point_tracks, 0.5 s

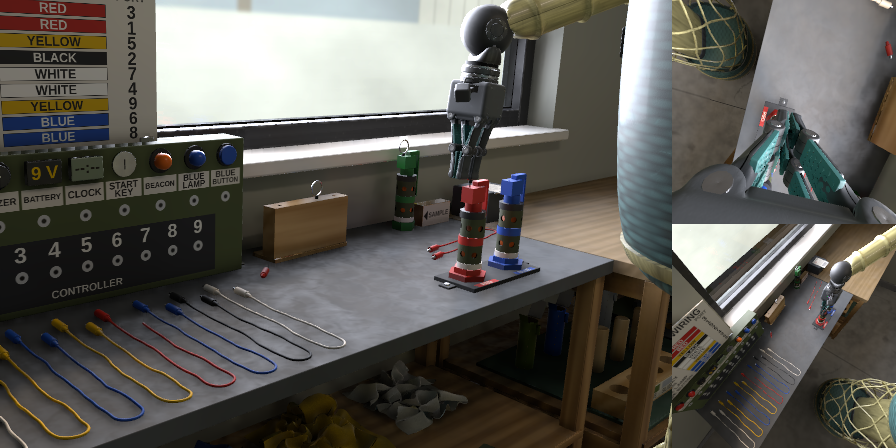R 220 -93 1287, -13 98 16, -69 -21 69, 2. Base. Camera 423, 5 -97 -24
0: (475.2, 97.5, 1.268)
1: (469.0, 169.2, 1.280)
2: (458.4, 167.2, 1.295)
base: (0.000, 0.000, 0.000)

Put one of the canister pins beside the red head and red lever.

0: (474.9, 105.2, 1.272)
1: (468.1, 176.5, 1.285)
2: (458.6, 174.5, 1.298)
